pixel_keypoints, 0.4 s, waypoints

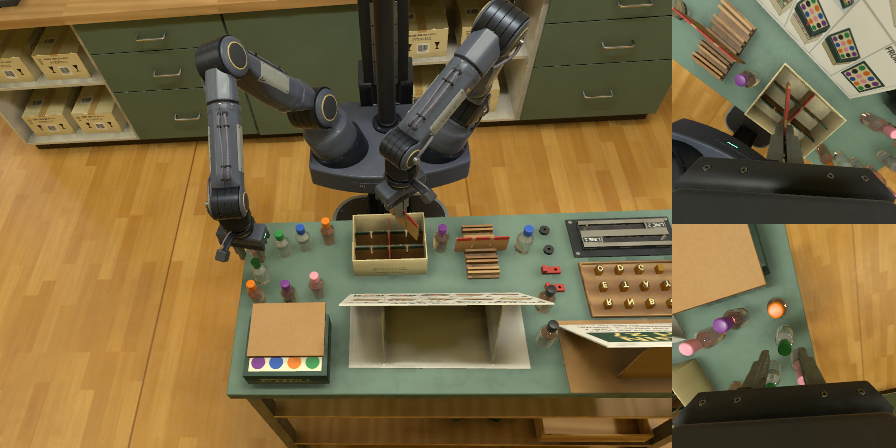R -207 79 1328, 10 55 83, -97 -13 20, 40. L 156 -32 1292, 10 55 83, -82 52 -24, 2. Base. Camera 1255, -10 -55 -83

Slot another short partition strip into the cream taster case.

R404507500427548500405543500 L531451525530495525536492522 B500500500
